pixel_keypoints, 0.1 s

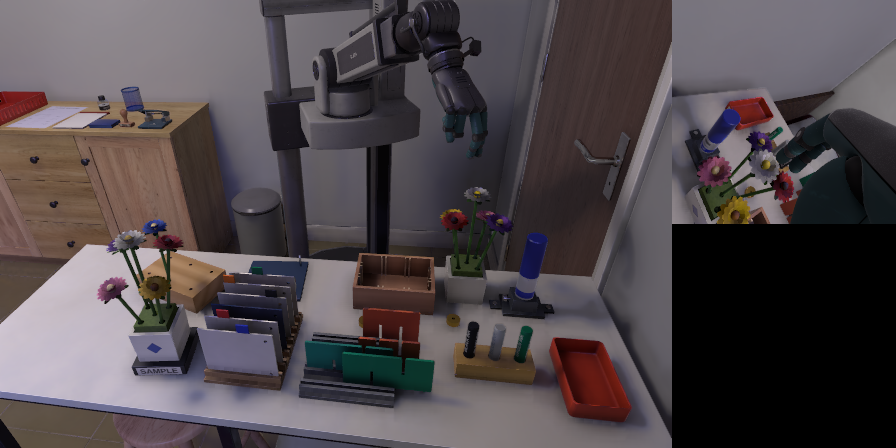R 240 -153 848, 2 84 55, 35 51 -79, 61, tips 15 9 121, 24 86 123, 6 86 122, -9 31 78, -18 32 70. Base. Camera 653, -4 -84 -53

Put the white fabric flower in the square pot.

done
